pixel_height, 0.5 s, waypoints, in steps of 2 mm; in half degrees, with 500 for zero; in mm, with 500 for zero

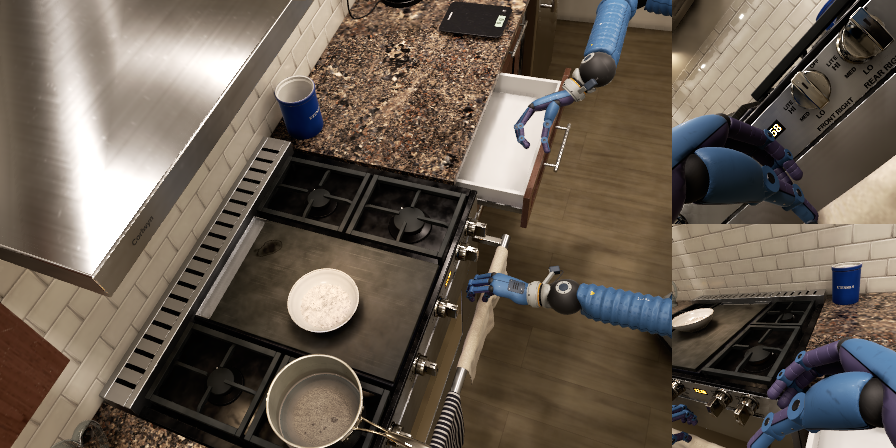R 312 1253 1134, -31 62 -72, -92 0 40, 37, tips 14 15 144, 23 68 142, 6 67 142, -11 69 137. L 134 1510 854, -58 79 21, 74 62 -27, 26, tips 15 -21 144, 23 -61 142, 6 -61 142, -11 -62 137. Camera 2310, -14 79 60, 99 17 0

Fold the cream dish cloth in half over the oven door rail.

R536144528t500500500 L474339404501496500499t500499500i500500500m500500500r500500500
